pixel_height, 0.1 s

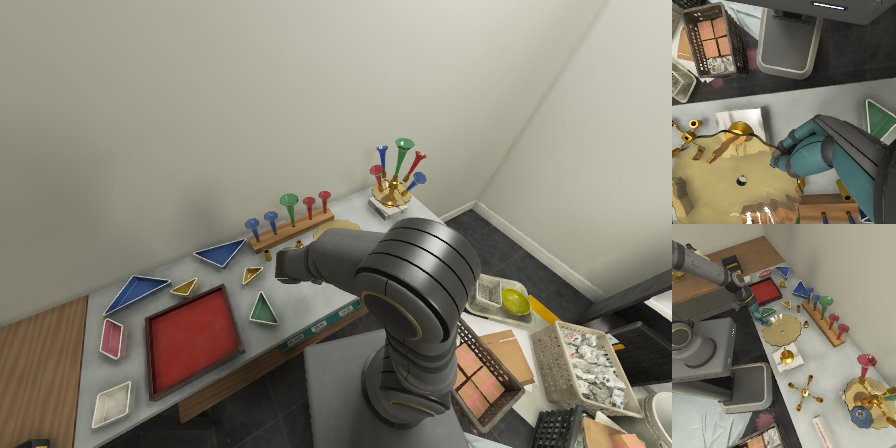R -6 590 361, 40 38 83, -14 92 -36, 0, tips 14 36 104, 18 45 105, 4 45 105. Camera 768, 2 76 65, 100 -3 0

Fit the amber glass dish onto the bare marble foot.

R341253195504516500500t504535475i498476485m500486492
